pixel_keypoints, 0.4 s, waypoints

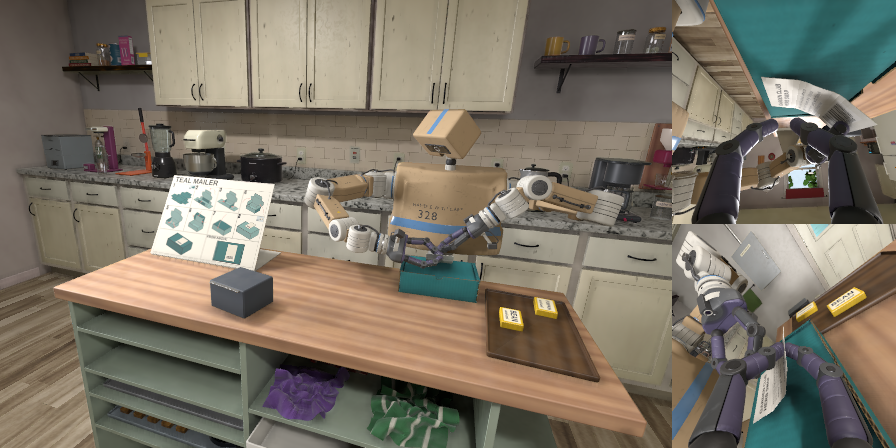R 295 93 1028, 97 21 -14, -25 83 -50, 0, tips 0 -6 145, 0 5 146. L 322 75 1091, -74 57 36, -26 25 -93, 13, tips 0 15 146, 0 -14 146. Base. Camera 468, 3 -96 -27

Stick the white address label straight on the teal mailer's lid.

R560533501t500523486i500466476 L637518506603553502602547510t500500500i500500500 B500500500
